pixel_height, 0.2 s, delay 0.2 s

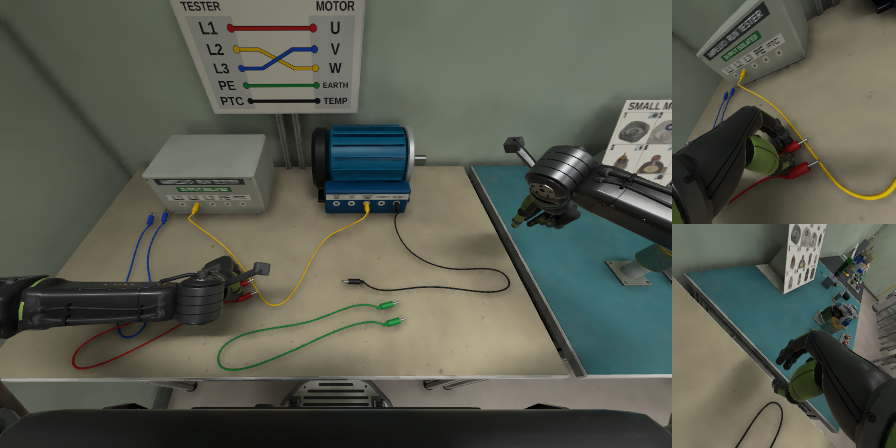R 438 443 358, -3 100 7, 95 0 30, 21, tips 15 29 124, 24 65 125, 7 65 125, -10 40 66, -22 39 60. L -244 570 259, 4 100 6, 46 4 -89, 9, tips 15 -34 124, 23 -57 125, 6 -57 125, -9 -40 62, -21 -39 56. Base. Head 0 52. Camera 585, 0 78 62, 100 0 0

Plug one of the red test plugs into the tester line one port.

R522220142500500500501t500500500i500500500m500500500r500501499l500500500 L230285023500500500491t502481493i499509497m499508496r500500496l500500497 B500500500
